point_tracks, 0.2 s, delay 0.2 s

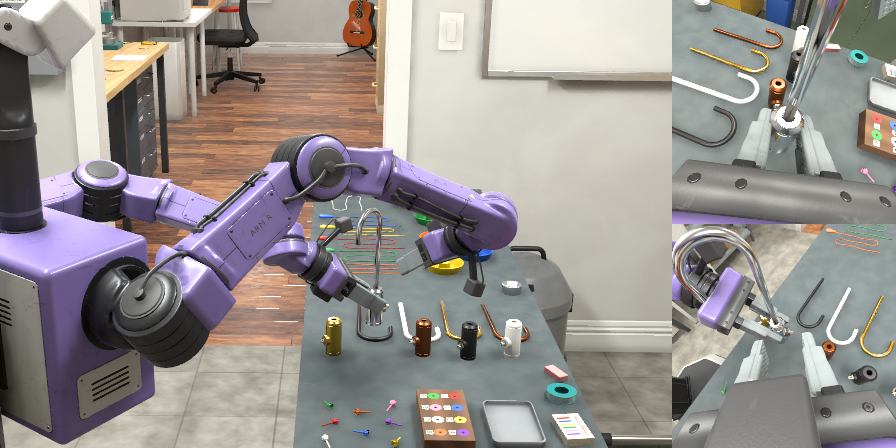R 138 67 1618, -51 35 78, 78 -19 60, 40. L 71 140 1699, 79 50 36, 21 33 -92, 29. Camera 814, 1 -94 -33
0: (456.3, 238.5, 1.524)
1: (401.2, 265.3, 1.600)
2: (426.3, 258.0, 1.636)
10: (321.7, 267.7, 1.656)
11: (377.0, 305.0, 1.677)
12: (370.2, 294.1, 1.722)

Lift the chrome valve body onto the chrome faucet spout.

0: (469.5, 236.3, 1.499)
1: (412.9, 263.8, 1.575)
2: (438.0, 256.4, 1.610)
10: (321.7, 299.5, 1.632)
11: (369.5, 324.4, 1.698)
12: (363.2, 320.3, 1.714)
